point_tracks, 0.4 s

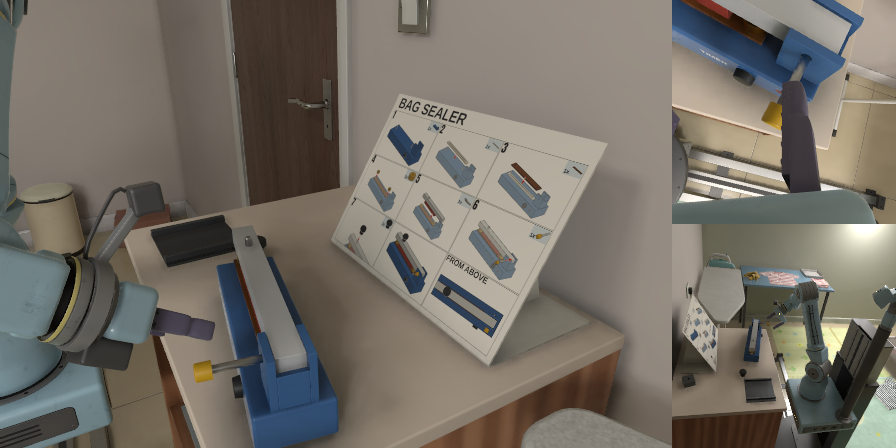R -123 92 448, 67 33 67, 73 -10 -68, 72. Base. Camera 398, -2 -91 -40
0: (53.3, 296.4, 0.367)
1: (168.3, 326.0, 0.479)
2: (225.5, 329.5, 0.417)
base: (0.000, 0.000, 0.000)

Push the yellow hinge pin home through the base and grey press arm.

0: (153.8, 229.5, 0.372)
1: (180.6, 327.6, 0.463)
2: (274.7, 308.9, 0.445)
